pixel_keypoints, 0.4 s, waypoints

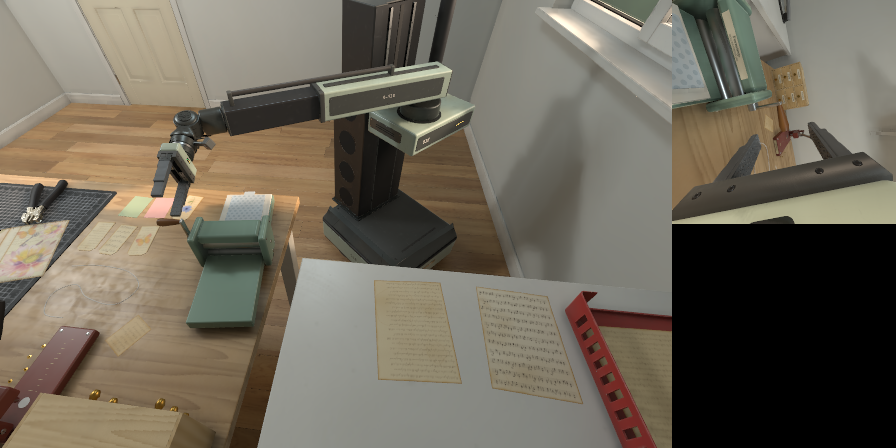R -413 -52 742, 2 88 -47, 0 -47 -88, 80. Camera 1417, -1 -68 -74

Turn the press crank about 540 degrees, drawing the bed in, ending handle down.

R341428464334497436325486502
